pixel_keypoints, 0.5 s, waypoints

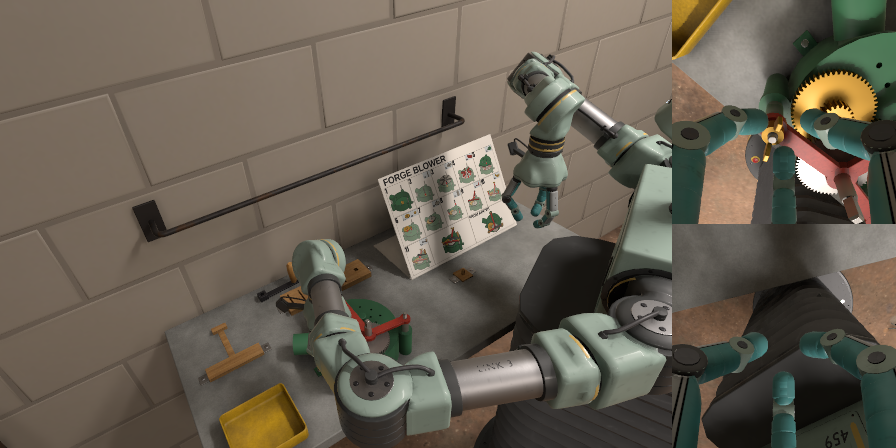R 405 -17 900, 10 80 59, 97 6 -24, 29, tips 0 -23 146, 20 11 146, -20 11 146. L -8 256 907, 10 80 59, -31 -54 78, 28, tips 0 23 146, 19 -11 146, -18 -11 146. Base. Camera 876, -10 -80 -59

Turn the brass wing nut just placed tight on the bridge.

R703410500682485499703487501t500500500i500500500m500500500 L491622499498669497497694502t500497500i498501501m502501501 B500500500
